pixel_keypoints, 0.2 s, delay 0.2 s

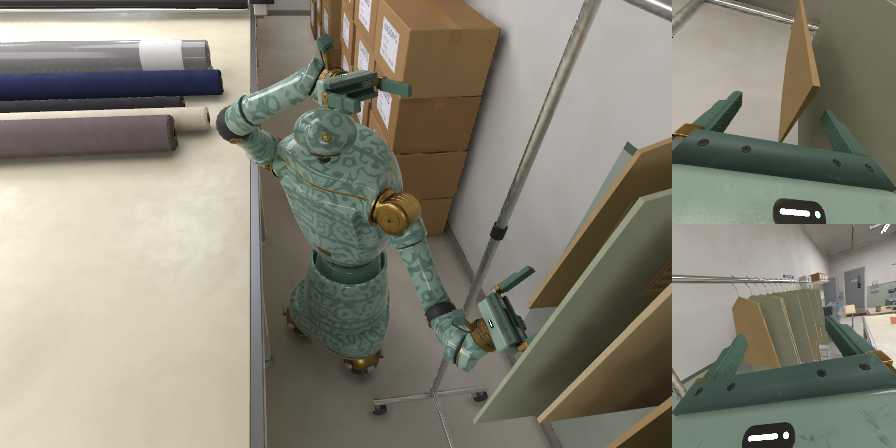R 76 -221 739, 56 39 -73, -82 36 -44, 108. L 385 138 793, 53 -64 -56, 14 72 -68, 110. Camera 961, 4 -74 -67

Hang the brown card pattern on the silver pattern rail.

R504295500 L625655563680653572653572565
